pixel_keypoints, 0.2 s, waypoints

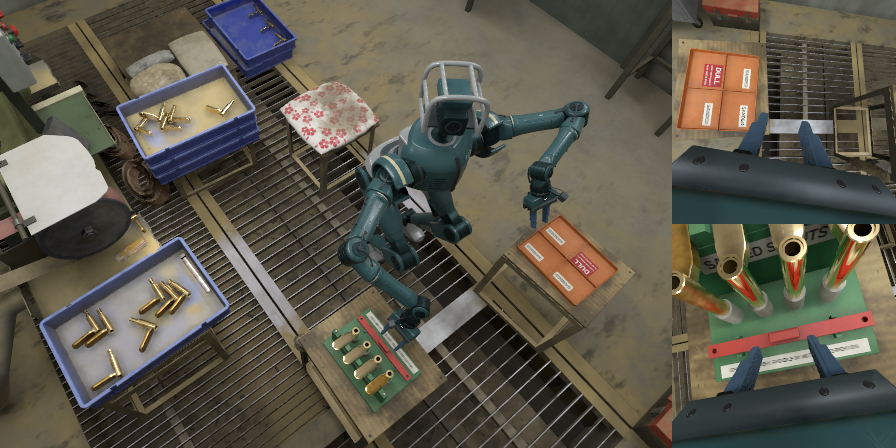R 199 421 1662, -41 68 61, -61 -70 37, 64. L 744 -8 1671, 21 83 52, -90 37 -24, 44. Base. Camera 2259, 2 -48 -88

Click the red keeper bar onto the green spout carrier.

R568646505 B500500500
